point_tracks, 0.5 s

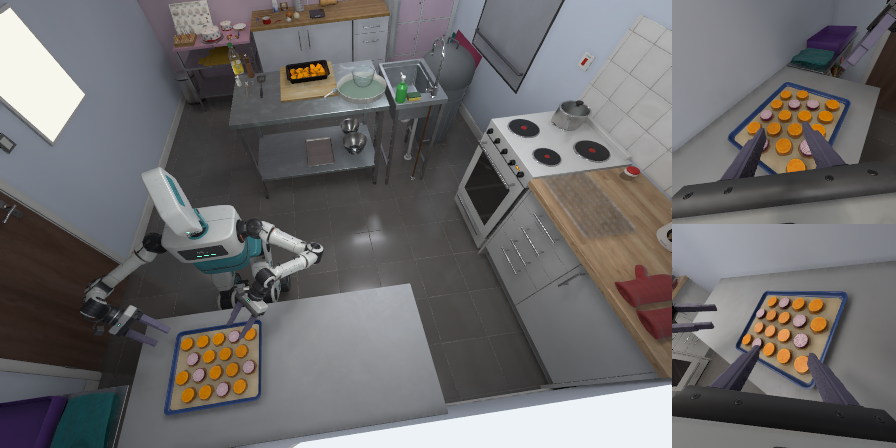R -724 462 1133, 70 59 40, -70 66 27, 88. L -406 427 1120, -51 84 19, -74 -54 40, 68. Base. Camera 2138, -5 -55 -83
0: (129.8, 322.5, 1.085)
1: (166.1, 328.1, 1.118)
2: (152.2, 342.3, 1.148)
10: (248.5, 304.6, 1.098)
11: (229.0, 320.5, 1.137)
12: (241.9, 335.3, 1.102)
base: (0.000, 0.000, 0.000)

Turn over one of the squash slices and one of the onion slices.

0: (142.0, 334.2, 1.099)
1: (176.4, 338.2, 1.130)
2: (173.6, 335.5, 1.195)
10: (242.8, 320.9, 1.107)
11: (222.7, 328.9, 1.160)
12: (229.3, 347.4, 1.119)
